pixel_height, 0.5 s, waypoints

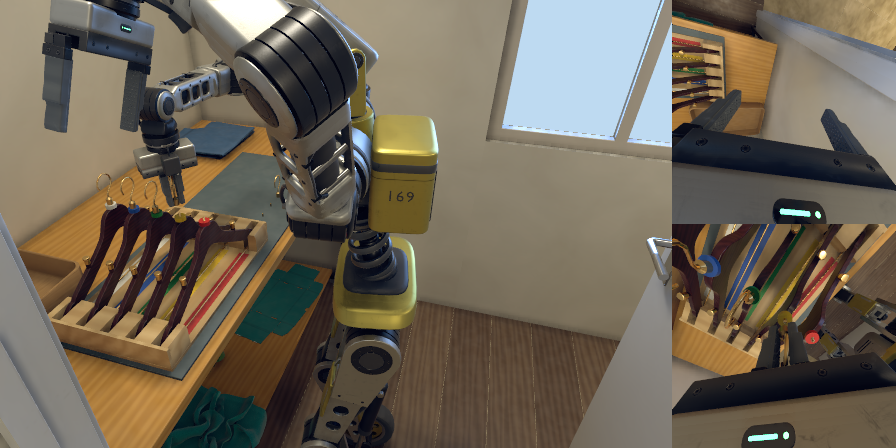R -344 524 877, 1 100 0, 84 -1 54, 12. L -276 208 524, -22 92 -33, -21 -38 -90, 110. Base. Camera 1166, 0 56 83, 100 0 0

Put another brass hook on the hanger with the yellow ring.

R176202630500500500488 L096120957500500500500 B500500500
